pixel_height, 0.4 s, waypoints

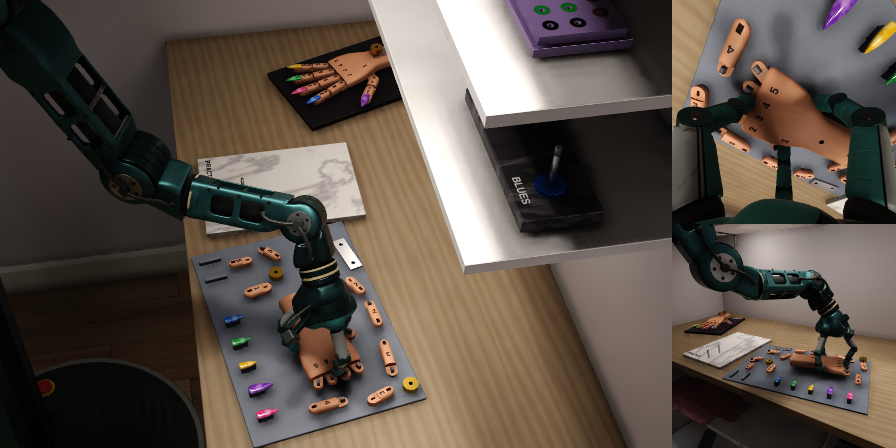R -12 1342 1022, 0 100 0, -45 0 90, 76, tips 0 -47 152, 41 23 152, -39 23 152. Base. Camera 1389, 0 72 70, 100 0 0

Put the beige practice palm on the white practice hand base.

R324339064500500500485t500522495i472484492m528483490 B500500500
